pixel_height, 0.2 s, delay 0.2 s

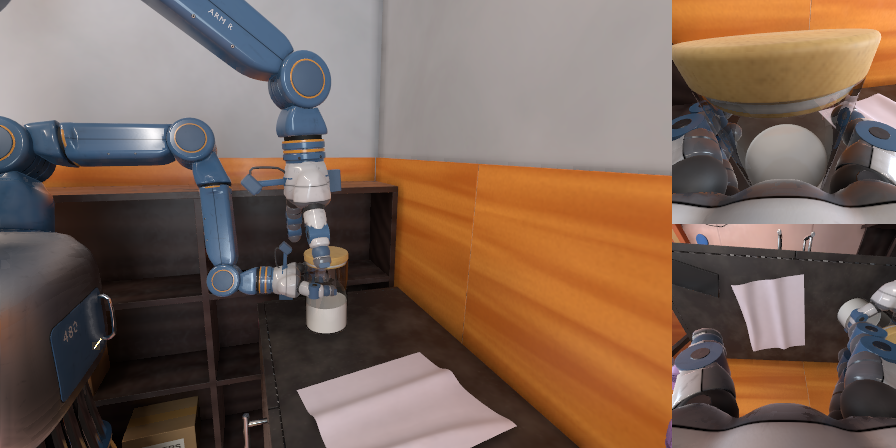R -37 132 482, 6 100 2, -26 0 96, 115, tips 0 -72 116, 15 70 117, -15 70 117. L -26 293 723, 99 6 13, 13 0 -99, 92, tips 0 58 116, 15 -57 118, -16 -57 118. Camera 429, 0 22 98, 100 0 0

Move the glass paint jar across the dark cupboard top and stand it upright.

R312237277503500492500 L319291110500500500486t500482500i502515501m502515501
